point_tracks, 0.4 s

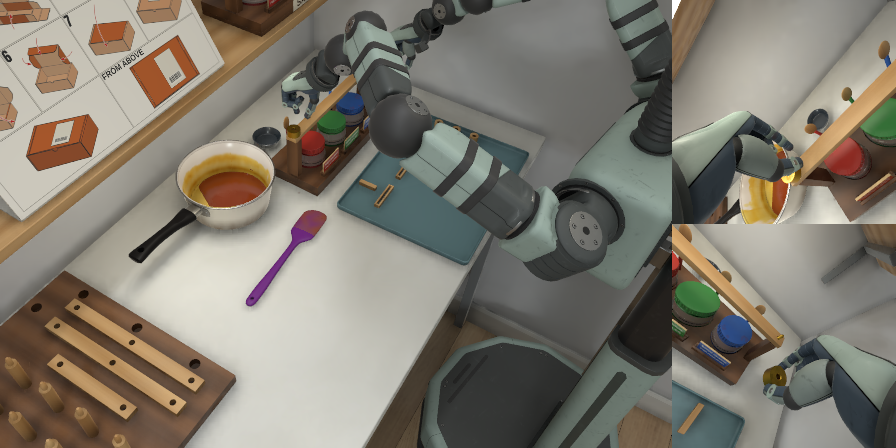R 140 -353 1386, -2 66 75, -76 -49 42, 12, tips 13 23 104, 13 57 105, 6 38 53, -8 36 47. L -69 -228 1251, -4 65 75, 85 41 -32, 5, tips 13 -27 105, 13 -52 106, 5 -37 62, -8 -34 56. Base. Camera 971, 3 -65 -76
0: (402.6, 16.3, 1.296)
1: (403.2, 68.0, 1.379)
2: (391.7, 62.4, 1.393)
3: (0.013, 0.023, 0.104)
4: (0.013, 0.057, 0.105)
5: (0.006, 0.038, 0.053)
6: (-0.008, 0.036, 0.047)
10: (300.8, 59.5, 1.160)
11: (306.2, 112.5, 1.247)
12: (295.8, 108.0, 1.255)
13: (0.013, -0.027, 0.105)
14: (0.013, -0.052, 0.106)
15: (0.005, -0.037, 0.062)
16: (-0.008, -0.034, 0.056)
base: (0.000, 0.000, 0.000)

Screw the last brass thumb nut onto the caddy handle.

0: (379.3, 0.8, 1.296)
1: (379.8, 51.8, 1.383)
2: (371.4, 49.7, 1.388)
3: (0.014, 0.033, 0.102)
4: (0.014, 0.046, 0.103)
10: (300.6, 59.6, 1.160)
11: (306.0, 112.5, 1.247)
12: (295.8, 108.2, 1.255)
16: (-0.008, -0.035, 0.056)
